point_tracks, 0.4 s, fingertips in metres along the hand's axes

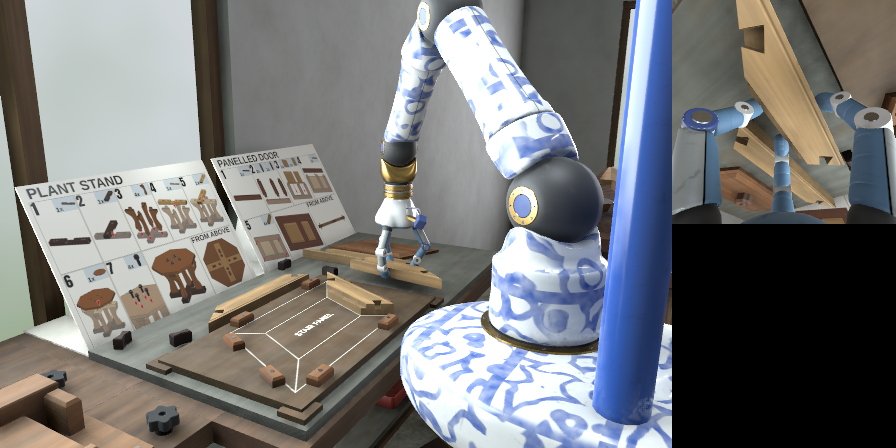R 129 89 1168, 1 97 24, -99 -2 11, 55, tips 0 -33 145, 38 22 147, -27 12 145. Base. Camera 1209, -1 -97 -23
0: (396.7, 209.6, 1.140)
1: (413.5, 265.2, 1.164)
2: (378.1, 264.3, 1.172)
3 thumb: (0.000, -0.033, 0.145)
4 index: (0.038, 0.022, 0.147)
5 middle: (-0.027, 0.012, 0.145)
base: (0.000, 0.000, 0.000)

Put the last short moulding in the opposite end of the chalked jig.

0: (382.5, 191.1, 1.075)
1: (396.6, 250.7, 1.098)
2: (366.8, 249.5, 1.108)
3 thumb: (0.000, -0.029, 0.144)
4 index: (0.024, 0.013, 0.144)
5 middle: (-0.019, 0.013, 0.143)
